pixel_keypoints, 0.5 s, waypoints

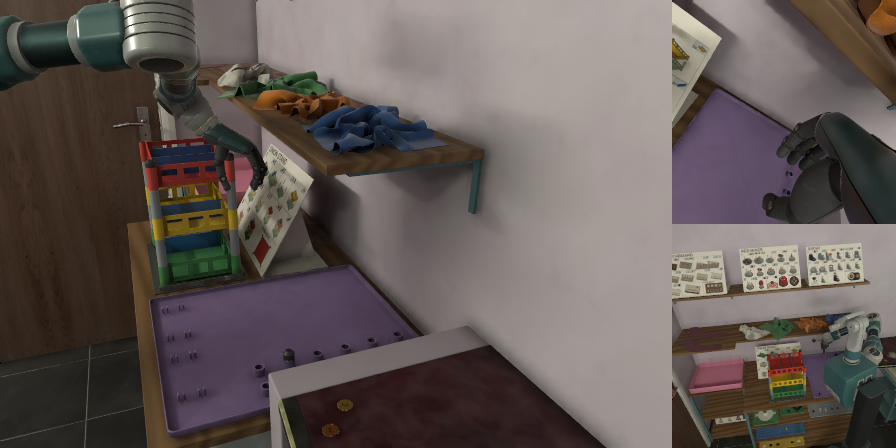R -207 -88 1127, 3 94 35, 97 -11 21, 41, tips 15 19 125, 21 75 125, 4 75 125, -13 75 122, -28 77 109. Base. Camera 679, 1 -92 -38

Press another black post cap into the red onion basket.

R438466446426553440458546447t500500500i500500500m500500500l500500500 B500500500
